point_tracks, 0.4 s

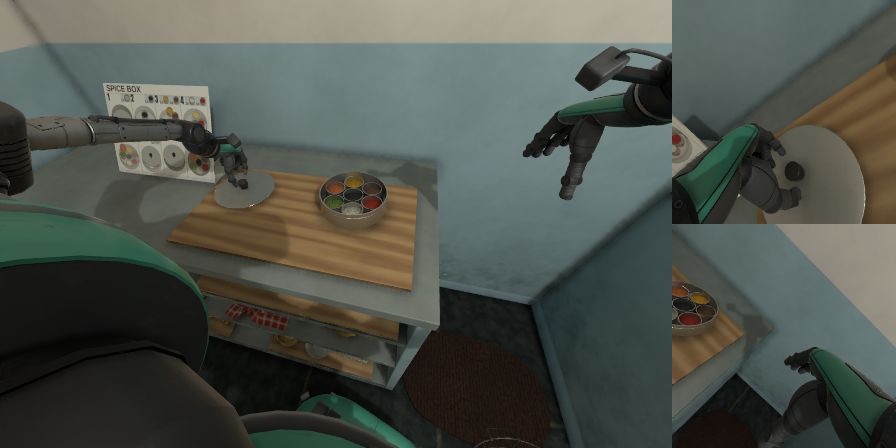R 353 -91 403, 5 68 73, 10 -73 68, 96, tips 15 -12 123, 21 106 124, 4 106 125, -13 107 122, -28 104 102. L -300 -149 760, 4 69 72, -18 72 -67, 33, tips 15 -13 124, 15 -78 125, 6 -44 74, -10 -40 66, -21 -39 59. Base. Camera 505, -5 -68 -73
0: (601.6, 90.2, 0.316)
1: (566.3, 190.6, 0.364)
2: (531.4, 150.1, 0.443)
3: (0.015, -0.012, 0.123)
4: (0.021, 0.106, 0.124)
5: (0.004, 0.106, 0.125)
6: (-0.013, 0.107, 0.122)
7: (-0.028, 0.104, 0.102)
10: (225.5, 139.7, 0.673)
11: (235.6, 180.7, 0.743)
12: (243.2, 170.8, 0.778)
13: (0.015, -0.013, 0.124)
14: (0.015, -0.078, 0.125)
15: (0.006, -0.044, 0.074)
16: (-0.010, -0.040, 0.066)
17: (-0.021, -0.039, 0.059)
base: (0.000, 0.000, 0.000)

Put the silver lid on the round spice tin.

0: (601.6, 90.2, 0.316)
1: (566.2, 190.5, 0.364)
2: (531.4, 150.1, 0.443)
10: (227.8, 145.7, 0.686)
11: (238.2, 184.6, 0.758)
12: (244.5, 176.1, 0.789)
13: (0.015, -0.018, 0.124)
14: (0.015, -0.074, 0.125)
15: (0.006, -0.043, 0.074)
16: (-0.010, -0.041, 0.065)
17: (-0.021, -0.040, 0.059)
